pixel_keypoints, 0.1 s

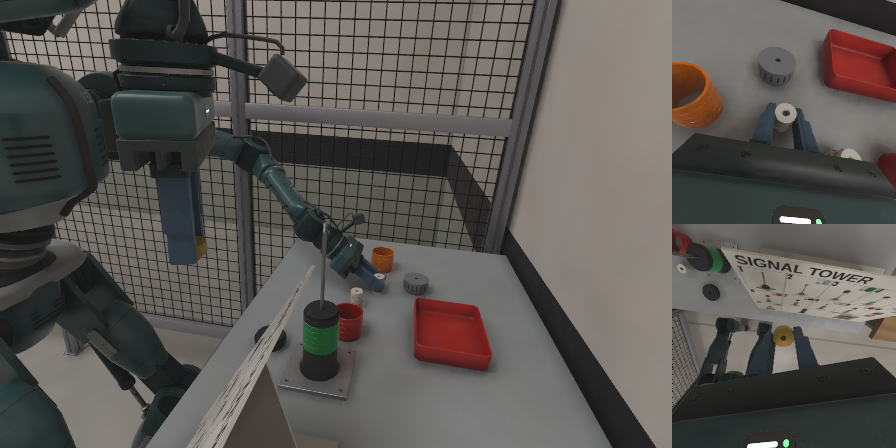R -127 14 315, -5 93 37, 19 37 -91, 27. L 101 134 867, 77 63 8, -19 35 -92, 24. Base. Camera 1217, 5 -93 -36

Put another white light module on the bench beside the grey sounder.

R336300500354516463350530541 L503538501541591508542581496 B500500500
